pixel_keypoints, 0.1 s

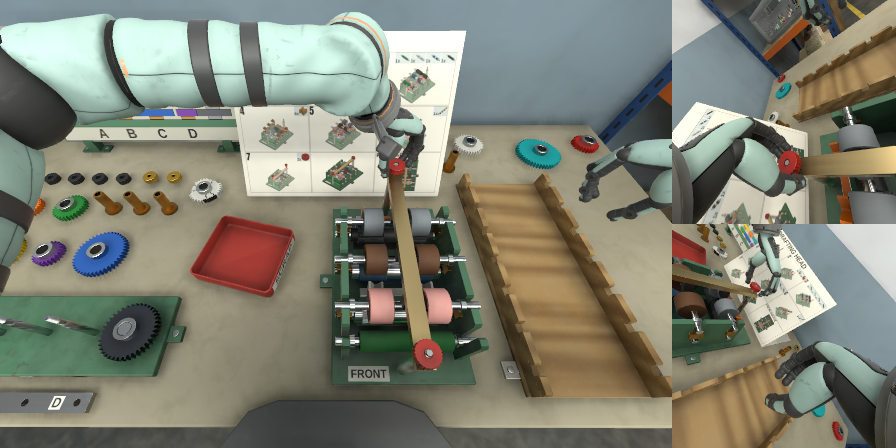R 342 -27 344, 0 57 82, -42 -75 51, 21, tips 13 22 104, 18 56 105, 3 56 105. L 99 -95 440, 1 57 82, -82 48 -32, 33, tips 13 -16 105, 18 -62 105, 3 -61 105. Base. Head 0 42. Camera 462, 0 -56 -83

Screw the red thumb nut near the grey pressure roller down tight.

R864344500782487496748449503t500500500i500500500m500500500 L575306499545423497573401502t500503500i500496500m500496500 B500500500 E500499
